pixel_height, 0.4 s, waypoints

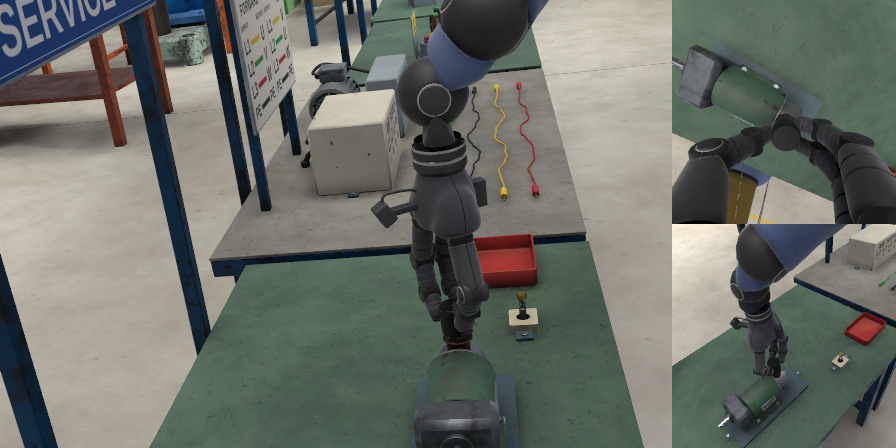R 69 518 989, 0 100 1, -29 -1 96, 24, tips 0 -24 176, 15 23 178, -15 23 177. Base. Camera 667, -5 37 93, 99 14 0

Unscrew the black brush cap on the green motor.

R455303154500412499485t500524489i500478492m500482493 B500500500
